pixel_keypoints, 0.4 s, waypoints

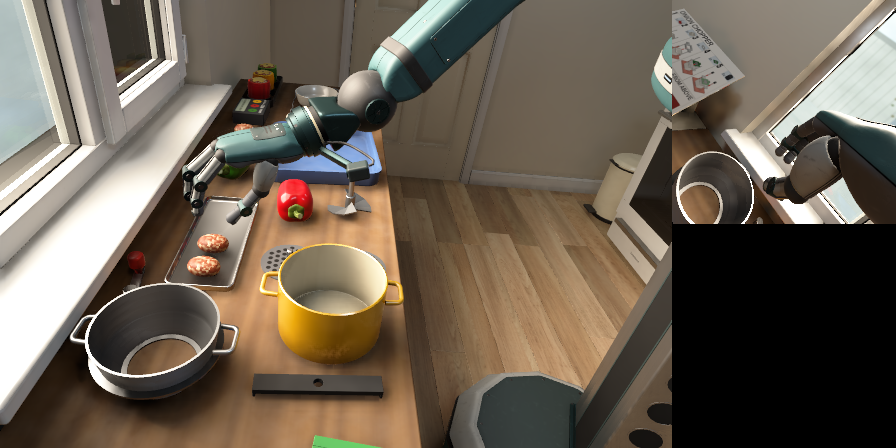R -152 -19 597, -51 77 37, -80 -28 -53, 31, tips 15 24 124, 21 70 126, 4 70 125. Base. Camera 583, 7 -83 -56

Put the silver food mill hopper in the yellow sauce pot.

R424460591400568581370556588t500500500i500500500m500500500
